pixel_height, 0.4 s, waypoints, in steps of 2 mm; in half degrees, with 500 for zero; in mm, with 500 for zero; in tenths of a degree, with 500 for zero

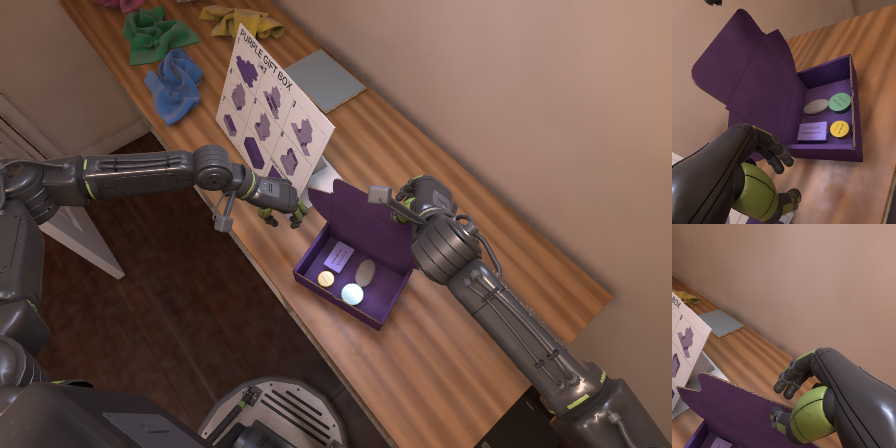R 113 587 331, -32 90 29, 51 -9 85, 16, tips 15 33 123, 23 64 125, 6 65 124, -10 40 65, -21 39 59. L -116 763 393, -1 100 0, -100 -1 -7, 26, tips 15 -27 124, 24 -68 125, 6 -67 125, -10 -40 66, -21 -39 60. Base. Camera 1666, 0 89 45, 100 0 0

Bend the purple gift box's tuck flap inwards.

R396197538500501500511t499493502i501504501m500502501r500500501l500500501 L283221452500500500501t500500500i500500500m500501499r500500500l500500500 B500500500
